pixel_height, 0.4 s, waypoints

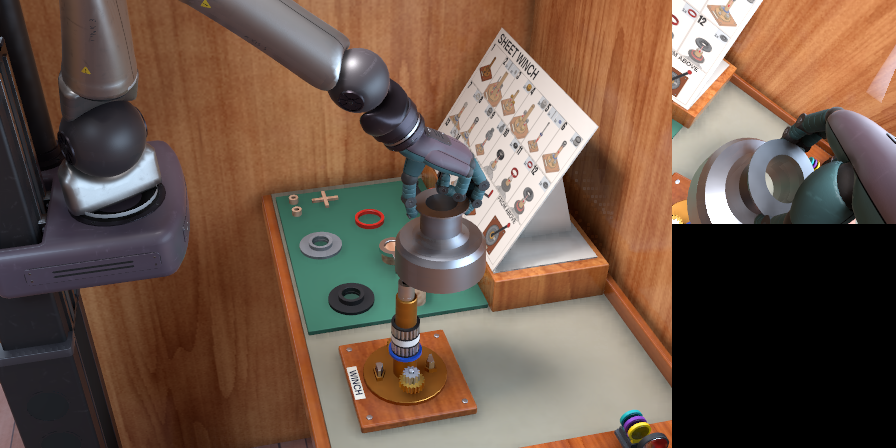R 123 629 935, 1 100 -1, 98 -1 18, 60, tips 15 8 125, 24 85 125, 6 82 125, -10 42 56, -22 42 51. Base. Camera 954, -2 57 82, 100 3 0

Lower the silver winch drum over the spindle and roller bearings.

R405232292500500501485t501522498i499489499m500490498r500500500l500500500 B500500500
